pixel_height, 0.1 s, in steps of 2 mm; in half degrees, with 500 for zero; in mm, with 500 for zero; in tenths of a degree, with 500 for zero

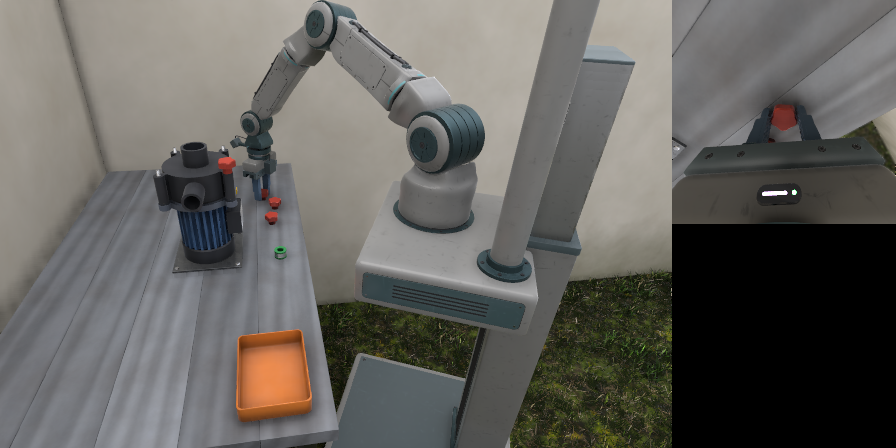R -212 621 1182, 0 100 0, 42 0 91, 36. Base. Camera 1401, 1 52 85, 100 -2 0

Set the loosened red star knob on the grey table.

R261192390500500500518 B500500500
